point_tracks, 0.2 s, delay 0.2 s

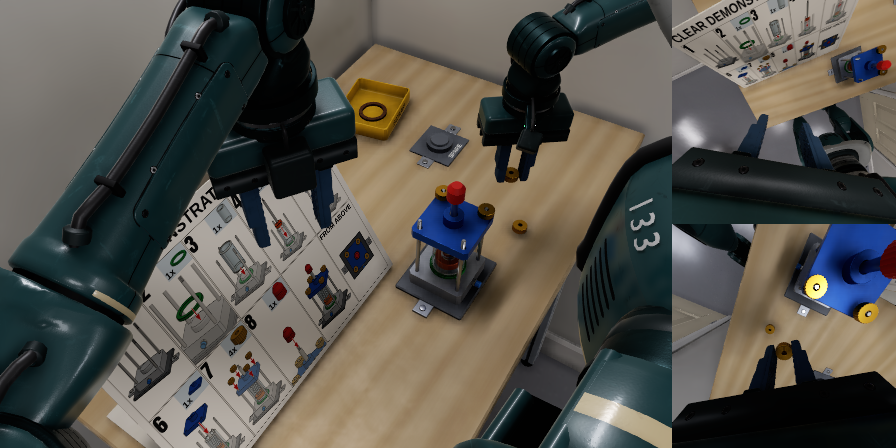R 251 -75 901, 5 65 76, -100 6 1, 22. L -38 -3 541, 6 64 77, 94 -30 18, 44. Base. Camera 794, -6 -65 -76
0: (526.2, 104.1, 0.809)
1: (525.6, 169.5, 0.900)
2: (496.3, 171.3, 0.901)
10: (270.7, 111.0, 0.449)
11: (325.6, 208.5, 0.546)
12: (254.5, 231.1, 0.535)
base: (0.000, 0.000, 0.000)

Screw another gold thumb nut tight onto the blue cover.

0: (504.8, 141.1, 0.726)
1: (494.8, 205.4, 0.822)
2: (487.7, 215.1, 0.812)
10: (270.6, 110.8, 0.449)
11: (325.4, 208.2, 0.547)
12: (254.4, 230.8, 0.535)
